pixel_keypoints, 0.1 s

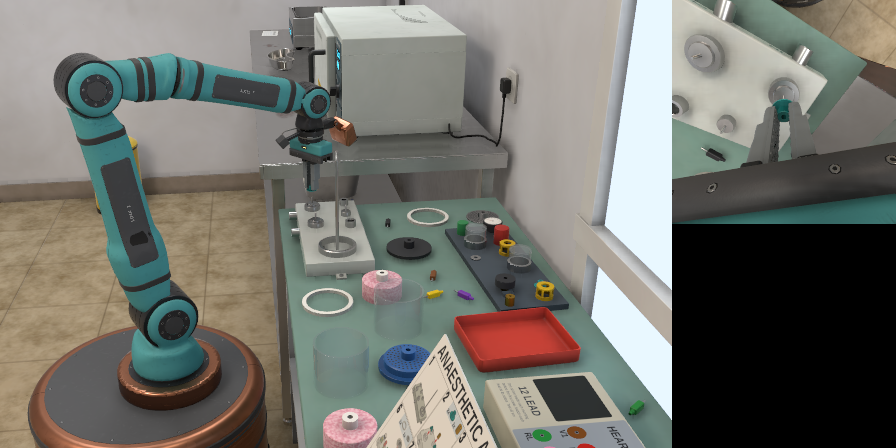R -64 -104 2037, 1 91 41, -74 -27 61, 12. Base. Camera 849, -1 -91 -41

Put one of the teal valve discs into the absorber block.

R474383503478449504471446502 B500500500
